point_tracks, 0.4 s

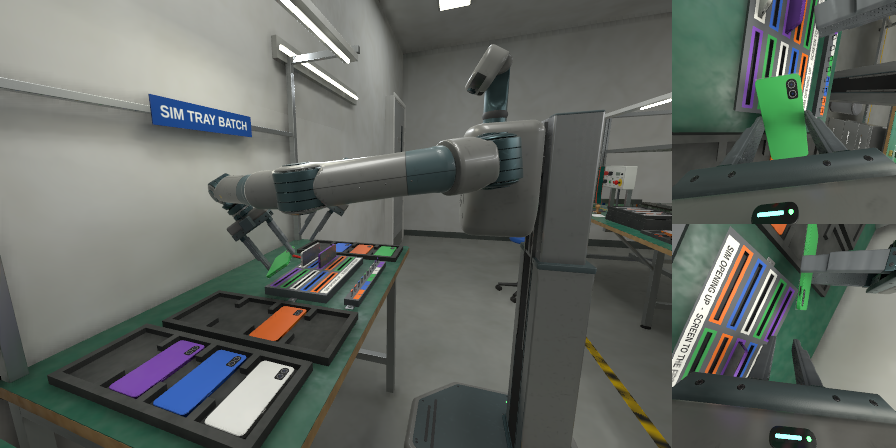R -100 36 1037, -54 83 12, -84 -53 -11, 30. L -170 104 906, 58 79 20, 82 -57 -11, 75. Base. Camera 1193, -2 -98 -19
0: (324.9, 204.4, 1.023)
1: (312.4, 237.2, 1.040)
2: (300.1, 229.6, 1.035)
10: (253.9, 226.1, 0.882)
11: (291.4, 248.7, 0.901)
12: (266.6, 266.0, 0.912)
base: (0.000, 0.000, 0.000)

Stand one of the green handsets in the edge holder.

0: (329.3, 203.7, 0.973)
1: (309.9, 235.6, 0.983)
2: (298.5, 225.6, 0.971)
10: (259.3, 220.1, 0.918)
11: (297.7, 235.4, 0.946)
12: (279.7, 254.8, 0.948)
